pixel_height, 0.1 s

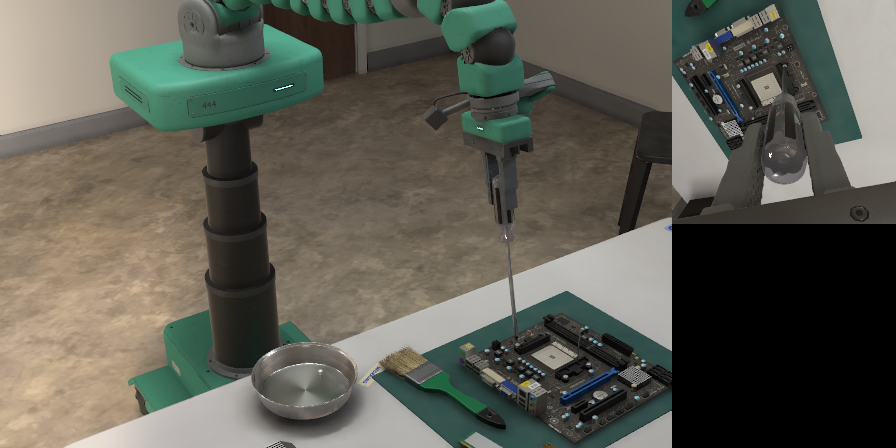R 214 602 1210, 11 98 -16, -38 19 91, 27. Camera 846, -2 46 89, 100 4 0

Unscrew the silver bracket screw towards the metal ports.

R501196244506559489473
